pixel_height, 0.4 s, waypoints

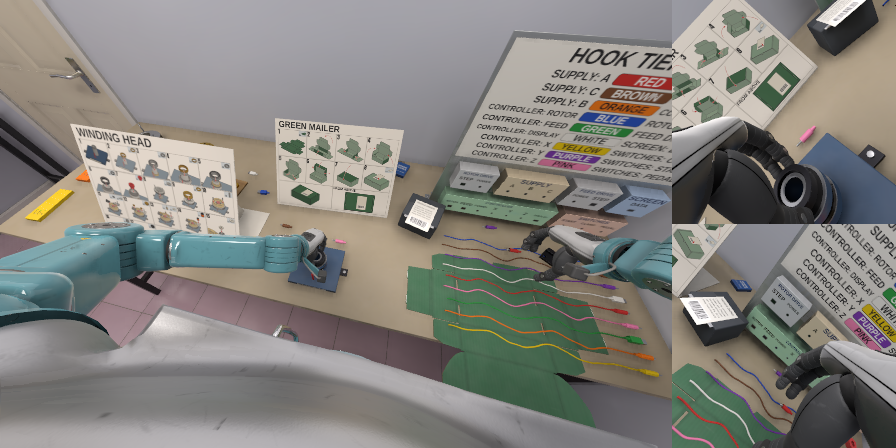R 435 446 216, 0 100 0, 24 0 97, 57, tips 15 11 124, 24 83 125, 6 83 125. L -60 587 302, 0 100 0, -33 0 -94, 42, tips 16 -19 124, 24 -76 125, 6 -76 125. Base. Head 14 55. Camera 668, 0 82 58, 100 0 0

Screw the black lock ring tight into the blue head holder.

R534260222500500500501t500500500i500501500m500501500 L315255081500586500486t500499500i500501500m500500500 B500500500
